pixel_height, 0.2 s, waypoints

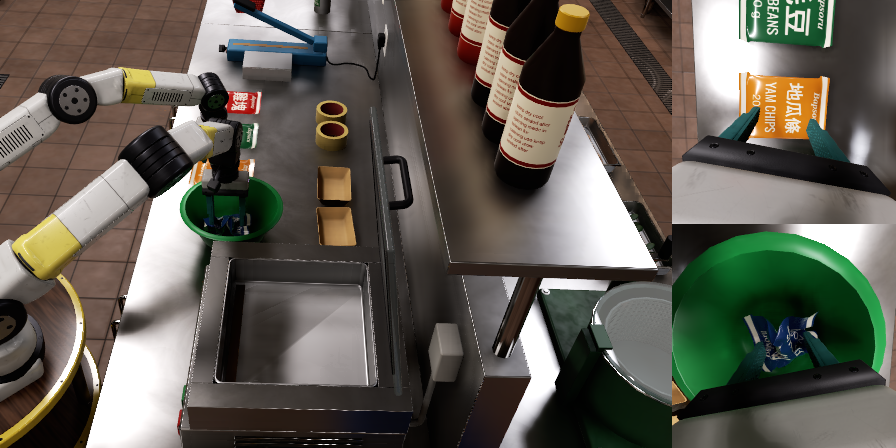R -188 1169 1292, 0 100 0, -100 0 -2, 65. L -234 1160 1528, 3 97 22, 99 0 -16, 81. Camera 1224, 5 67 74, 100 -8 0

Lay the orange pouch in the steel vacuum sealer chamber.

R226207094 L223165039505499499500
